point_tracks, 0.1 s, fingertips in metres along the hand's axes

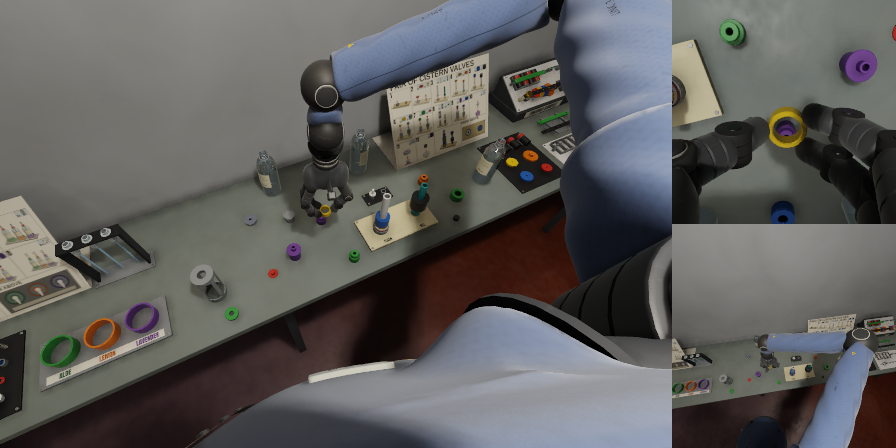R -27 -46 883, -2 55 84, -99 10 -9, 22, tips 0 -23 177, 15 23 178, -15 20 178. Base. Head -21 57. Camera 891, 0 -54 -84
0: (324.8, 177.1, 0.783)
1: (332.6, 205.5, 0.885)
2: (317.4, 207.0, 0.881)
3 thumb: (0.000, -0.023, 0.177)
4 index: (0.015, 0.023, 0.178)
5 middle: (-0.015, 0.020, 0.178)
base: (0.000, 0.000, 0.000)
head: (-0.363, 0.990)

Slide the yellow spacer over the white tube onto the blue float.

0: (344.8, 166.5, 0.776)
1: (347.8, 196.6, 0.878)
2: (337.9, 197.7, 0.875)
3 thumb: (0.000, -0.018, 0.175)
4 index: (0.015, 0.018, 0.177)
5 middle: (-0.015, 0.017, 0.177)
head: (-0.360, 0.989)
